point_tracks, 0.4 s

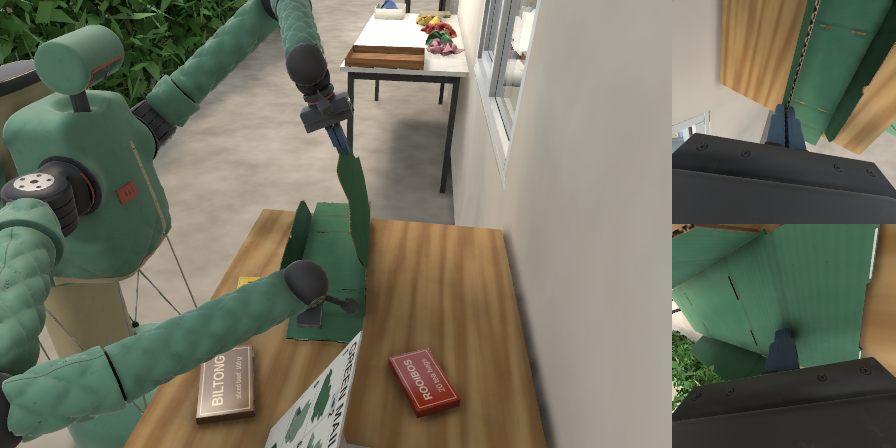R -45 188 1085, 6 38 92, -6 92 -38, 0. L 17 -171 1139, 38 80 47, -92 29 27, 2. Base. Camera 753, 0 -85 -53
0: (308.9, 294.8, 0.975)
1: (314.9, 303.6, 1.089)
2: (314.2, 312.6, 1.082)
10: (321.9, 101.8, 1.083)
11: (338.0, 150.6, 1.142)
12: (346.8, 147.5, 1.136)
base: (0.000, 0.000, 0.000)

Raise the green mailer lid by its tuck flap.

0: (309.2, 296.4, 0.977)
1: (314.8, 305.5, 1.092)
2: (314.1, 314.5, 1.084)
10: (391.1, 104.2, 1.076)
11: (392.9, 154.8, 1.139)
12: (401.6, 153.7, 1.136)
